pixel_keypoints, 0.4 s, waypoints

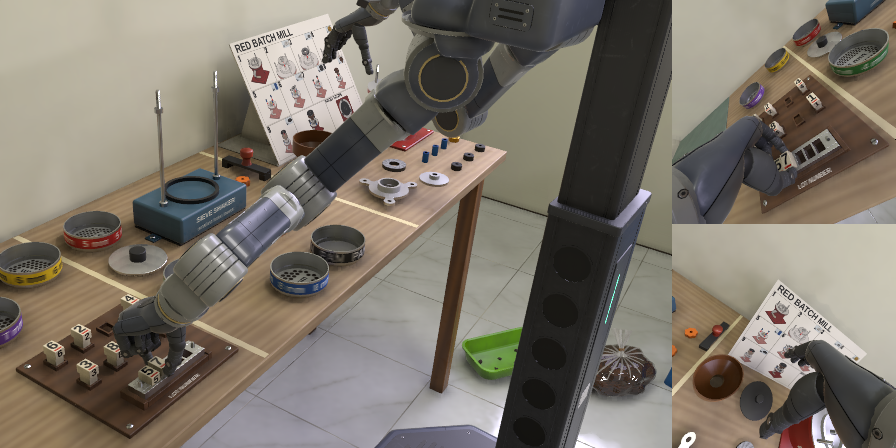R 26 -361 1676, -6 87 48, -81 -33 49, 96, tips 15 -12 123, 21 106 124, 4 106 125, -13 107 122, -28 104 102. L -252 196 1053, -7 87 48, 85 30 -43, 12, tips 16 -28 124, 16 -64 125, 7 -45 63, -10 -43 56, -22 -41 51. Base. Camera 742, 7 -87 -48

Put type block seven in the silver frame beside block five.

R514179500532268500490251500 L318602502327712504317703499t502488497i502511497m500500500r500500500l500500500 B500500500
